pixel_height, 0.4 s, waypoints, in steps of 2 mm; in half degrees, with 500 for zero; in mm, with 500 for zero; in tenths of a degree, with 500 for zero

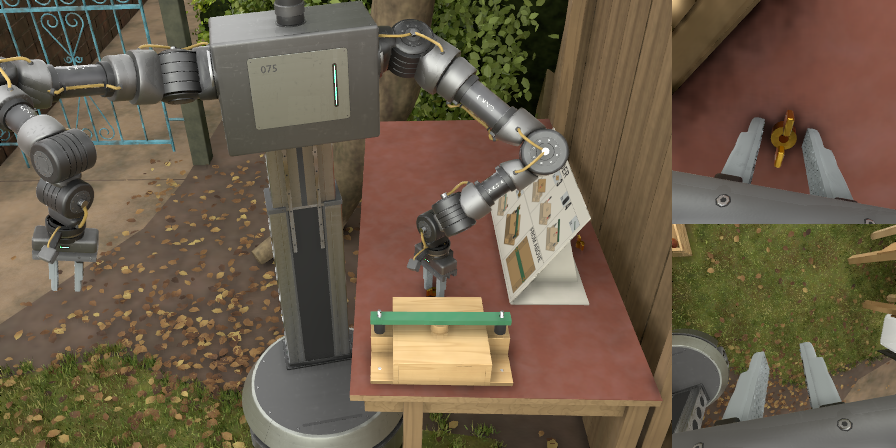R -569 835 975, -26 96 -5, -95 -27 -19, 31. L 188 1153 1265, 0 100 0, -53 0 85, 37. Base. Camera 1968, -3 59 80, 100 5 0

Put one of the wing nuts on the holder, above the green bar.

R066282567 L433288407500500500463 B500500500
